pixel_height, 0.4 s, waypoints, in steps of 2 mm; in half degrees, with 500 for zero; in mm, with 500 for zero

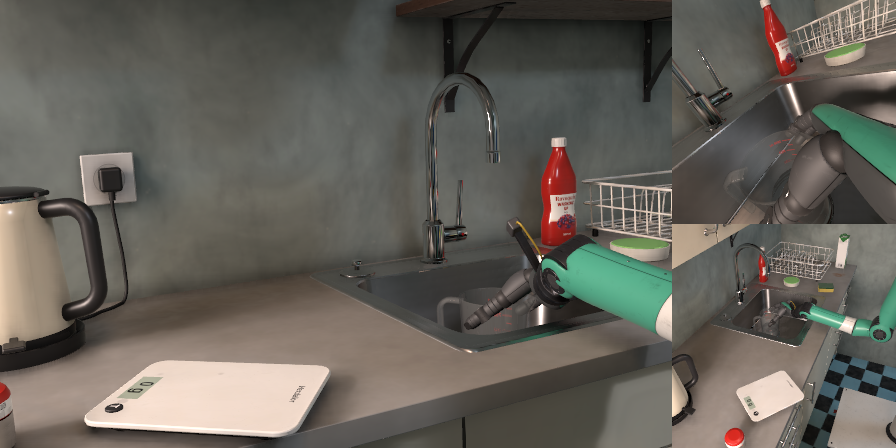R 263 353 1162, -57 61 55, 69 0 72, 119, tips 22 -16 151, 30 133 152, 6 131 153. Camera 1213, -1 16 99, 100 5 0

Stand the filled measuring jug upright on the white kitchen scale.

R497310430500500500489t500518505i500486504m500490501
